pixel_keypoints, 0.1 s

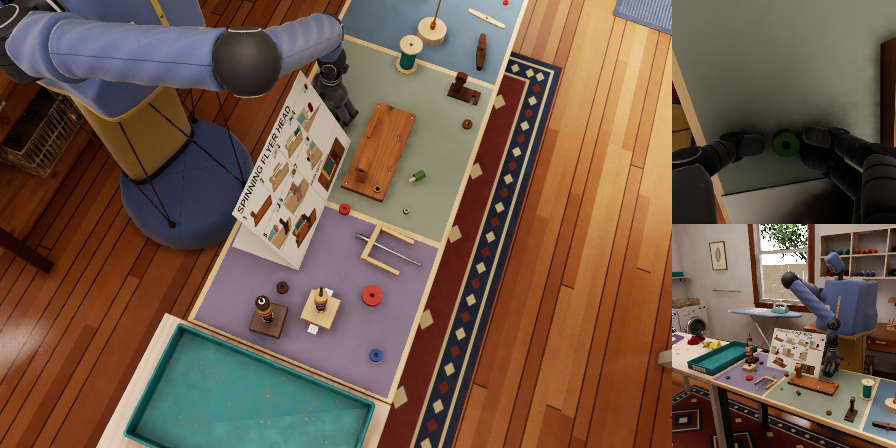R -20 -326 1660, -3 37 93, 82 55 -19, 40, tips 0 -32 158, 15 31 160, -15 31 160. Base. Camera 1430, 3 -36 -93

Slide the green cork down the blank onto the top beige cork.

R493301500485330499500343500t500504500i500496500m500496500 B500500500
